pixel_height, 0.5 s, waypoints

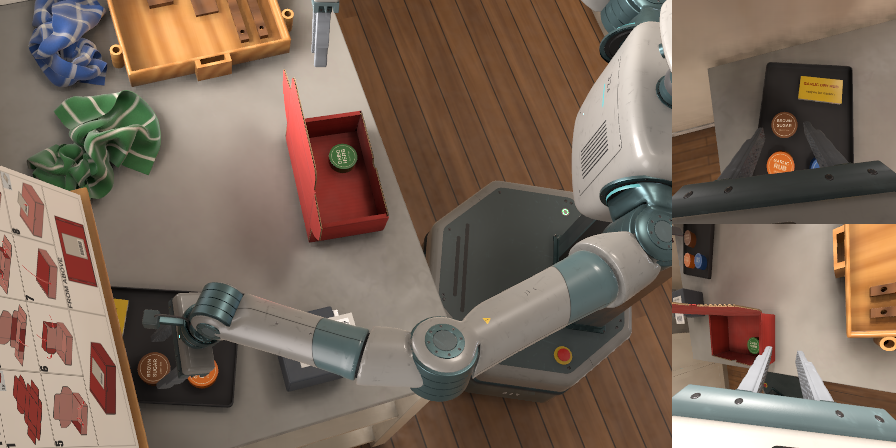R 133 1480 972, 3 88 -47, -6 47 88, 44. L -130 1544 370, -38 92 -8, -20 0 98, 72. Base. Camera 1616, 10 92 38, 99 -11 0

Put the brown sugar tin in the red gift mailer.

R319052137 L154366025499500502500 B500500500
